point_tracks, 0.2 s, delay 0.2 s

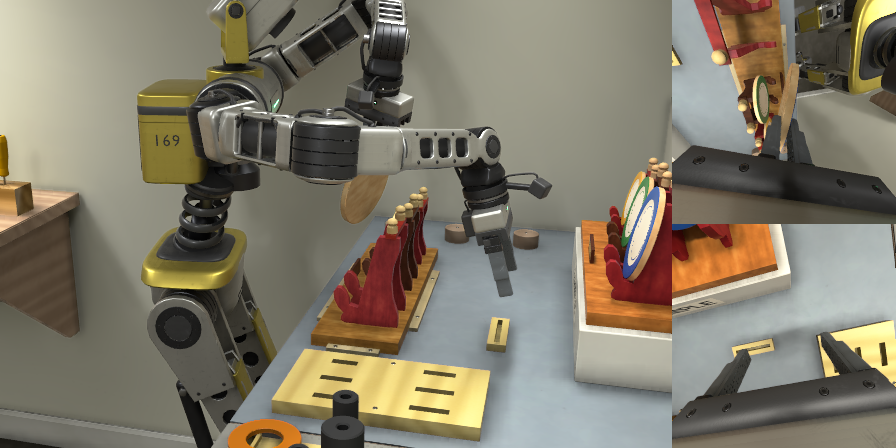R 268 80 1324, 27 93 23, -25 30 -92, 98. L 64 -130 1527, -12 84 52, -82 -38 43, 10. Base. Camera 640, 0 -95 -31
0: (488.2, 202.4, 1.296)
1: (508.4, 261.5, 1.378)
2: (503.5, 288.5, 1.269)
10: (380.0, 89.6, 1.464)
11: (363.2, 148.3, 1.534)
12: (377.2, 154.1, 1.521)
base: (0.000, 0.000, 0.000)

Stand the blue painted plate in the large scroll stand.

0: (488.3, 202.4, 1.296)
1: (508.5, 261.5, 1.378)
2: (503.5, 288.6, 1.269)
10: (399.4, 109.8, 1.396)
11: (377.0, 174.6, 1.446)
12: (388.2, 178.2, 1.441)
